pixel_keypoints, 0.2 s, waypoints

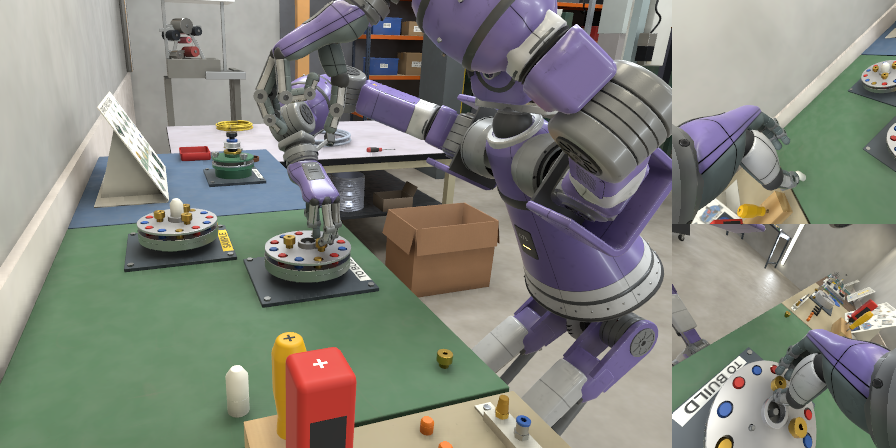R -26 21 937, -2 94 34, 47 31 -82, 20, tips 13 28 124, 24 63 126, 6 64 125, -10 43 56. L -37 -123 608, -2 94 34, 99 -2 10, 44, tips 15 -17 124, 24 -77 126, 6 -76 125, -10 -40 66. Base. Camera 436, 2 -94 -34

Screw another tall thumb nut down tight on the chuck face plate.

R486423499474512495495521504t501498500i500505500m500503500r500498505 L468188499496348500440348499t500500500m500500500r500500500 B500500500
